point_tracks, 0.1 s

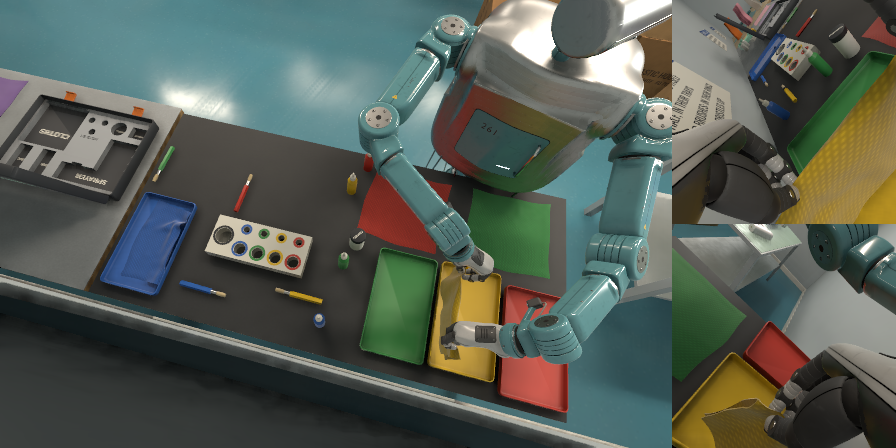R 320 119 868, -3 45 89, 94 33 -13, 0, tips 17 41 122, 21 56 124, 4 52 125. L 283 274 804, -6 53 85, 98 21 -6, 0, tips 16 -48 121, 21 -60 125, 4 -56 123. Base. Camera 1003, 2 -38 -92
0: (483.1, 253.1, 0.760)
1: (459.3, 269.4, 0.869)
2: (467.1, 272.1, 0.867)
3: (0.017, 0.041, 0.122)
4: (0.021, 0.056, 0.124)
5: (0.004, 0.052, 0.125)
10: (478.2, 327.2, 0.702)
11: (461.4, 342.5, 0.803)
12: (452.8, 340.5, 0.805)
13: (0.016, -0.048, 0.121)
14: (0.021, -0.060, 0.125)
15: (0.004, -0.056, 0.123)
base: (0.000, 0.000, 0.000)

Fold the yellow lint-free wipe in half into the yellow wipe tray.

0: (483.0, 253.1, 0.760)
1: (459.1, 269.3, 0.869)
2: (467.2, 272.1, 0.866)
3: (0.017, 0.052, 0.118)
4: (0.021, 0.049, 0.121)
5: (0.005, 0.047, 0.122)
13: (0.017, -0.057, 0.118)
14: (0.020, -0.050, 0.121)
15: (0.004, -0.055, 0.123)
